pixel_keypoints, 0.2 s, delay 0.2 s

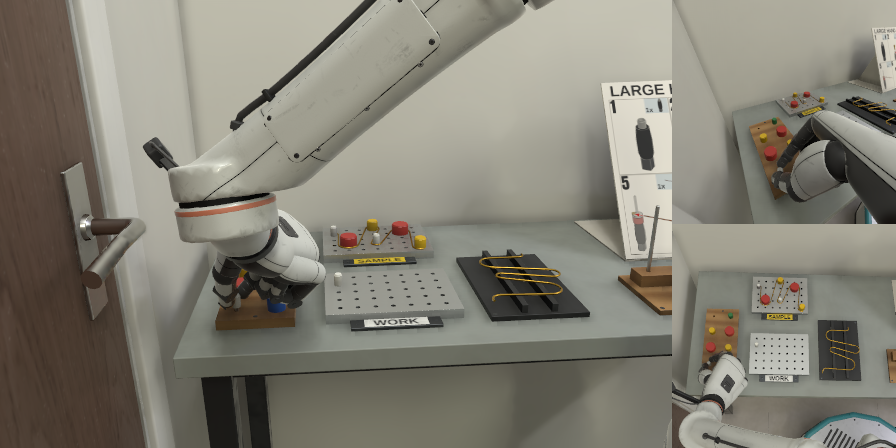R -130 91 758, -42 65 64, 66 -27 71, 0, tips 22 51 176, 23 80 178, 9 63 95, -14 58 84, -30 58 76. Camera 1196, -3 -94 -33

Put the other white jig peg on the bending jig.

R443478488403572486417563491t501507498i501493498m500500495r500502496l500501496
